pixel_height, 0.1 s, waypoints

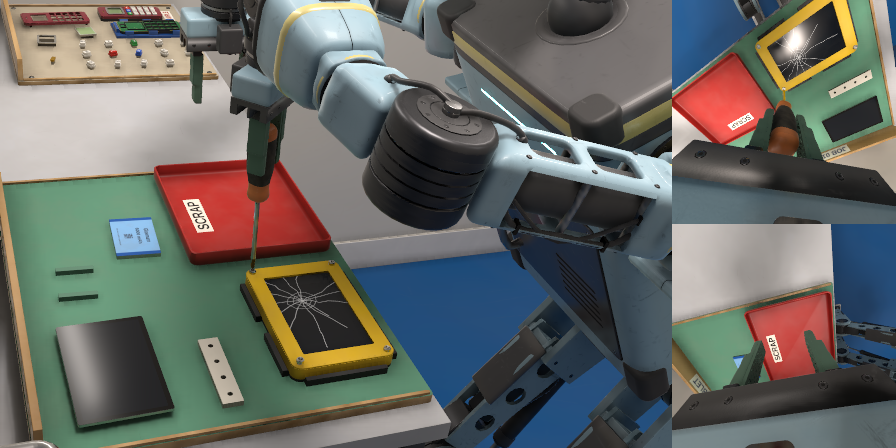R -101 543 1230, 1 100 2, 93 -2 36, 56. L -22 507 974, -1 100 1, -38 0 -93, 29. Base. Camera 708, 7 52 85, 99 -13 0

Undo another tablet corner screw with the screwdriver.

R218091165499500499500 L262163193500486500471 B500500500
